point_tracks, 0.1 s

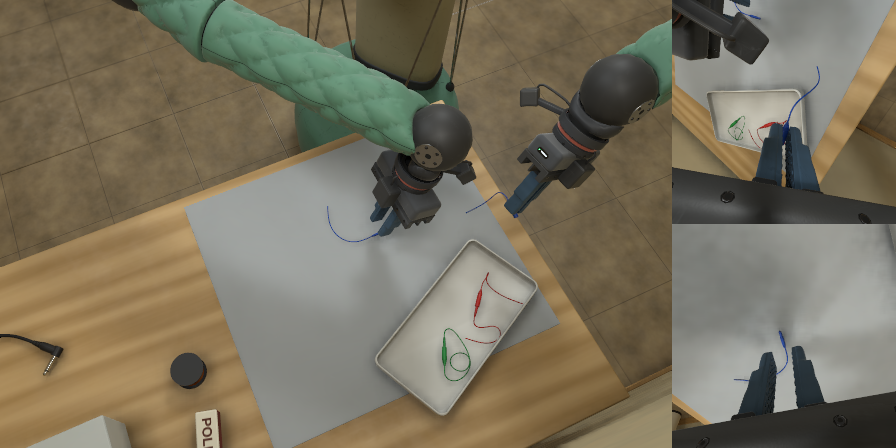R 74 -3 966, -30 53 79, 43 82 -39, 18. L 265 -29 887, -42 66 62, 75 -14 65, 6. Camera 914, -1 -43 -90
0: (411.1, 176.3, 0.871)
1: (376.0, 211.5, 0.973)
2: (386.8, 230.8, 0.959)
10: (570.5, 141.8, 0.813)
11: (520.9, 201.8, 0.896)
12: (511.2, 203.9, 0.879)

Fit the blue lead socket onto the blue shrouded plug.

0: (405.8, 184.3, 0.886)
1: (371.7, 218.2, 0.988)
2: (382.4, 237.2, 0.974)
10: (570.7, 141.9, 0.813)
11: (520.1, 202.2, 0.894)
12: (512.5, 203.7, 0.881)
